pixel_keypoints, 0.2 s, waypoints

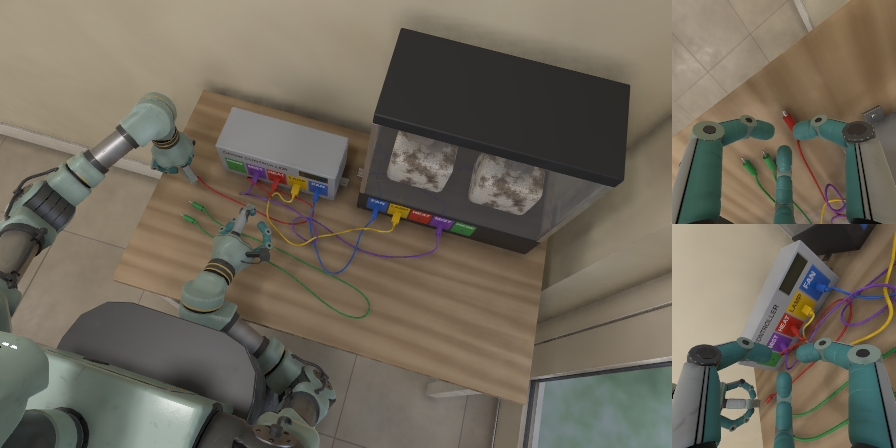R -185 -17 1055, 32 -71 63, -13 63 77, 30, tips 0 -23 132, 20 12 133, -20 12 132. L -382 -135 1178, -4 37 93, 35 -87 36, 24, tips 0 20 133, 17 -10 133, -17 -9 132. Base. Camera 1101, 4 -37 -93

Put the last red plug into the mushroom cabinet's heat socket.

R393547500418477503418496498t500500500i501500500m500500500 L341393526356419523350437525t500500500i500501500m500500500 B500500500
